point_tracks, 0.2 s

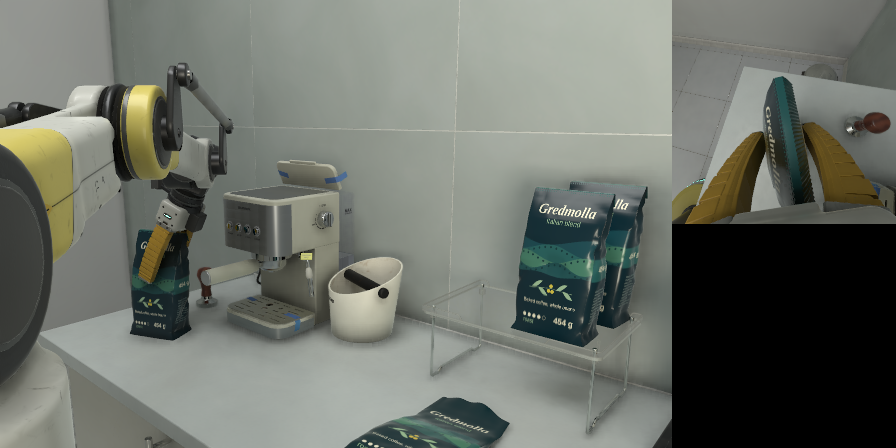R -360 100 1134, -41 86 32, 33 -18 93, 55. Camera 438, 0 -98 -19
0: (176.5, 221.5, 1.096)
1: (145.6, 277.1, 1.099)
2: (168.9, 267.3, 1.169)

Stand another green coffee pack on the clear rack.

0: (176.6, 221.5, 1.096)
1: (148.0, 276.1, 1.106)
2: (167.0, 268.1, 1.163)
